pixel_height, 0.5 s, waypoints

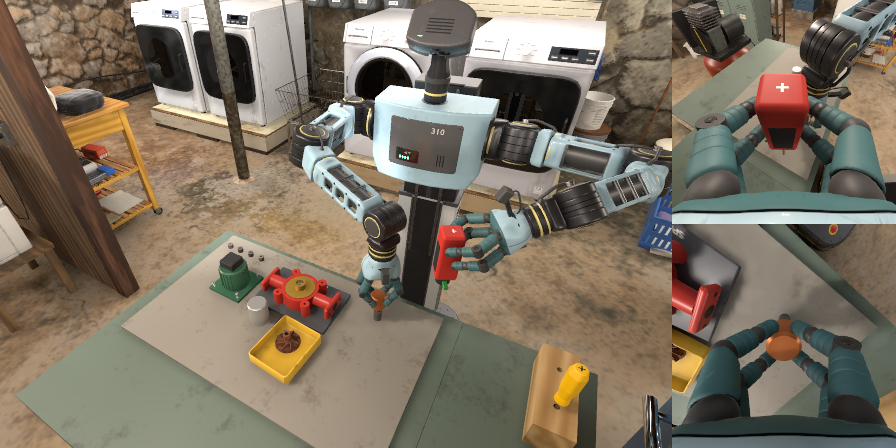R 89 678 615, 0 100 0, 100 0 8, 11, tips 20 -13 129, 19 14 130, -19 15 130, -19 -15 130. L 211 470 542, -90 44 2, 3 1 100, 35, tips 19 24 130, 19 -27 131, -19 -27 131, -19 24 131. Base. Camera 766, -1 60 80, 100 2 0

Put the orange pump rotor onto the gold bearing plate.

R338270140500523500489t498508497i500485494m500484493r500517493 L452247297500500500486t499470485i499547472m499546472r499456473 B500500500
